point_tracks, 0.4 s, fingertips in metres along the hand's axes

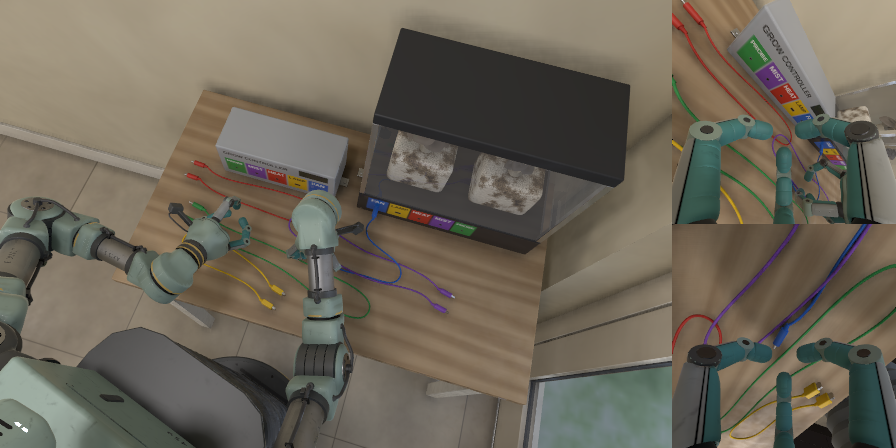R -44 70 1097, -4 36 93, -27 89 -36, 31, tips 0 -23 133, 20 12 132, -21 12 132. L -220 -28 1047, 41 -55 73, 25 -71 -66, 28, tips 0 22 133, 19 -11 132, -19 -11 133. Base. Camera 1101, 4 -37 -93
0: (316.0, 235.4, 0.986)
1: (319.2, 242.9, 1.107)
2: (312.9, 262.8, 1.088)
3 thumb: (0.000, -0.023, 0.133)
4 index: (0.020, 0.012, 0.132)
5 middle: (-0.021, 0.012, 0.132)
10: (203.6, 241.3, 0.959)
11: (237.6, 202.6, 1.031)
12: (235.3, 218.1, 1.063)
13 thumb: (0.000, 0.022, 0.133)
14 index: (0.019, -0.011, 0.132)
15 middle: (-0.019, -0.011, 0.133)
base: (0.000, 0.000, 0.000)

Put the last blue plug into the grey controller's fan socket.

0: (314.6, 239.8, 1.015)
1: (317.3, 248.0, 1.134)
2: (312.3, 264.8, 1.119)
3 thumb: (0.000, -0.020, 0.133)
4 index: (0.018, 0.011, 0.132)
5 middle: (-0.018, 0.011, 0.132)
10: (203.6, 241.4, 0.959)
11: (237.6, 202.6, 1.031)
12: (235.3, 218.2, 1.063)
14 index: (0.018, -0.012, 0.132)
15 middle: (-0.019, -0.011, 0.132)
